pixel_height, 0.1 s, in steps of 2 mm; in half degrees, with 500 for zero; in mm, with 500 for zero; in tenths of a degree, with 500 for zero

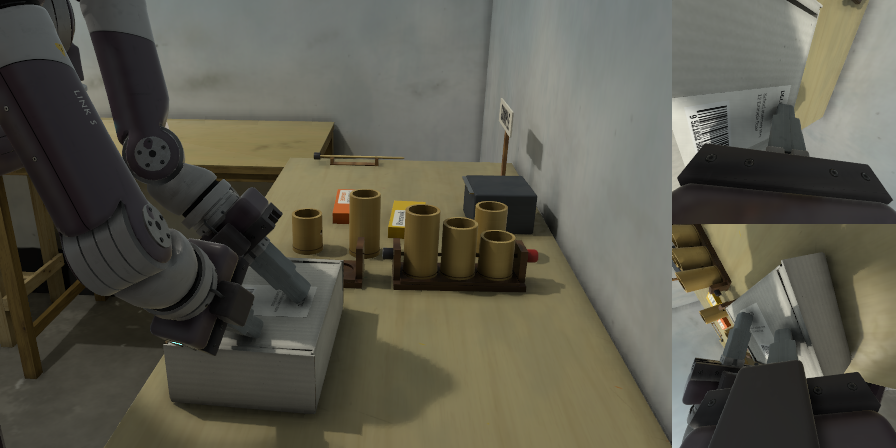R -98 347 588, 31 70 64, -29 71 -64, 0. L -47 343 665, 71 70 -10, 69 -71 -9, 0. Base. Camera 1232, 0 37 93, 100 0 0

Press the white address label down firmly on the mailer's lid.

R245328440499500501500 L278288443500500501501 B500500500
